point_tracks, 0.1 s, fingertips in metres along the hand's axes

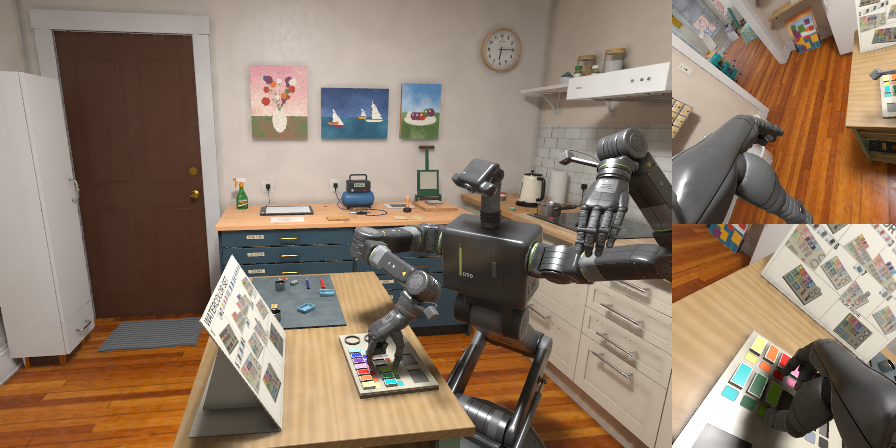R 124 359 1038, 0 98 20, -99 3 -16, 30, tips 15 16 125, 16 79 126, 6 43 72, -10 42 63, -21 39 58. L 533 40 849, -1 97 24, 67 -17 72, 96, tips 15 12 123, 21 -106 124, 4 -106 125, -13 -107 122, -28 -104 102. Base. Camera 632, 0 -97 -23
0: (384.2, 318.8, 1.015)
1: (392.4, 361.4, 1.042)
2: (373.6, 363.1, 1.034)
3 thumb: (0.015, 0.016, 0.125)
4 index: (0.016, 0.079, 0.126)
5 middle: (0.006, 0.043, 0.072)
6 ring: (-0.010, 0.042, 0.063)
7 little: (-0.021, 0.039, 0.058)
10: (597.1, 185.4, 0.820)
11: (593.7, 236.6, 0.890)
12: (581.7, 248.0, 0.807)
13 thumb: (0.015, 0.012, 0.123)
14 index: (0.021, -0.106, 0.124)
15 middle: (0.004, -0.106, 0.125)
16 ring: (-0.013, -0.107, 0.122)
17 little: (-0.028, -0.104, 0.102)
base: (0.000, 0.000, 0.000)

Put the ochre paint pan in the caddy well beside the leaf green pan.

0: (375.9, 305.4, 1.029)
1: (383.8, 347.3, 1.058)
2: (366.2, 349.7, 1.046)
3 thumb: (0.016, 0.017, 0.125)
4 index: (0.016, 0.077, 0.126)
5 middle: (0.006, 0.043, 0.073)
6 ring: (-0.010, 0.042, 0.065)
7 little: (-0.021, 0.039, 0.060)
10: (596.9, 185.3, 0.821)
11: (593.6, 236.5, 0.891)
12: (581.7, 247.8, 0.807)
